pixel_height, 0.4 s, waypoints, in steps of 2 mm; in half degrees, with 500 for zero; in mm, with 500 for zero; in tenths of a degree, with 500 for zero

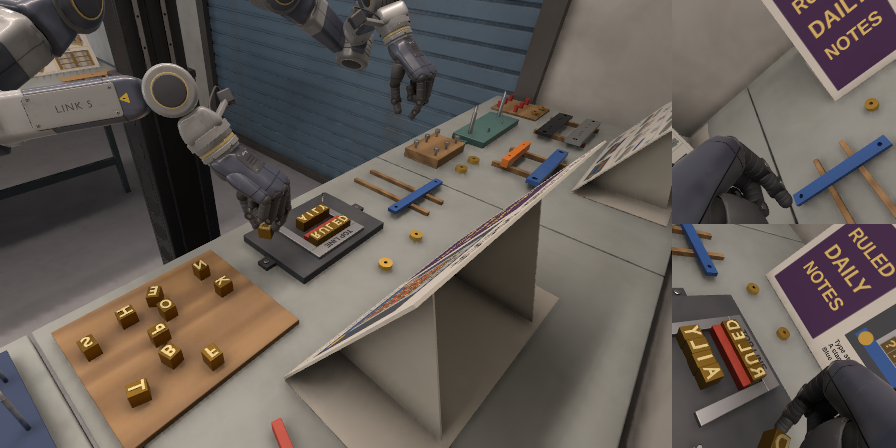R -95 376 510, -1 100 1, 98 1 -18, 8, tips 15 30 124, 15 62 125, 7 45 62, -10 43 56, -22 42 50. L 163 282 808, -2 100 3, -74 -3 67, 10, tips 15 -29 124, 15 -65 125, 6 -43 74, -10 -40 66, -21 -39 60. Base. Camera 1305, 3 59 81, 100 -5 0

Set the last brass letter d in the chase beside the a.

R292209461499557500492t501513496i502487496m500500500r500500500l500500500 L405110511500500500500t500501500i500500500m500500500r500500499l500500500 B500500500
